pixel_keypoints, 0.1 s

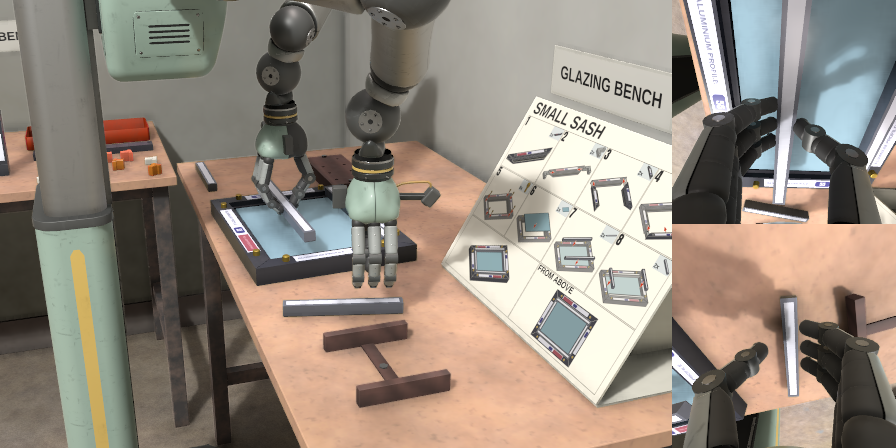R 53 68 1185, 1 93 35, 4 35 -93, 34, tips 0 -27 145, 23 25 147, 0 25 146, -23 25 146. L -95 -43 1450, 2 93 36, 95 -13 29, 15, tips 0 18 144, 23 -14 147, 0 -14 146, -23 -14 147. Base. Camera 548, -1 -94 -35

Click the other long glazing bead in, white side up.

R535453500t500500500i500500500m500500500r500500500 L445368500454463499442464501t500480492i500512496m500510496r500512495 B497500500
